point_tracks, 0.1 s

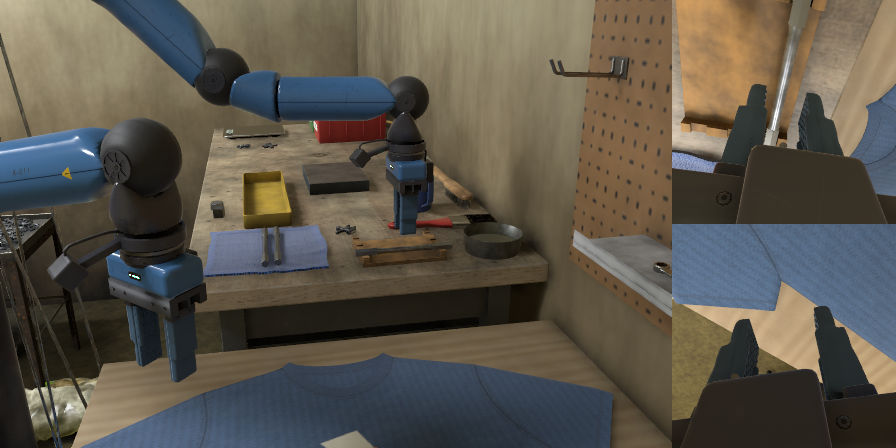R -184 146 679, 1 94 34, 82 19 -54, 44. L 124 0 1128, 3 94 34, 17 33 -93, 27. Base. Camera 450, -3 -94 -33
0: (152.5, 255.3, 0.638)
1: (145.1, 348.8, 0.696)
2: (185.3, 366.7, 0.662)
10: (404.9, 157.9, 1.088)
11: (407.7, 227.5, 1.106)
12: (400.7, 218.9, 1.150)
base: (0.000, 0.000, 0.000)

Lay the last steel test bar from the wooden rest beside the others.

0: (152.0, 254.9, 0.638)
1: (144.6, 348.4, 0.696)
2: (184.9, 366.3, 0.662)
10: (405.4, 157.8, 1.087)
11: (408.5, 227.3, 1.106)
12: (401.3, 218.8, 1.149)
